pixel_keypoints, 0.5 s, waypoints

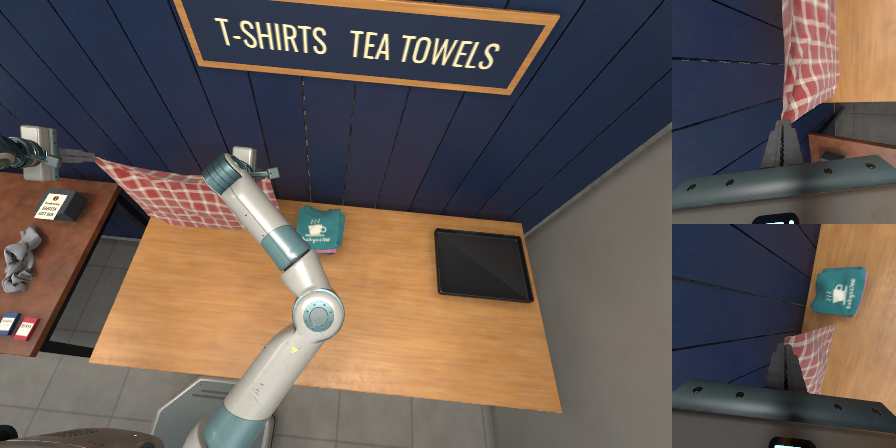R -219 -142 891, 3 -16 99, -10 98 16, 2. L -721 -195 897, 3 -16 99, -10 98 17, 2. Base. Camera 1970, 4 -47 -88

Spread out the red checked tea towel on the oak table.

R415423537427418532426424531 L225394537261399531261392532 B500500500
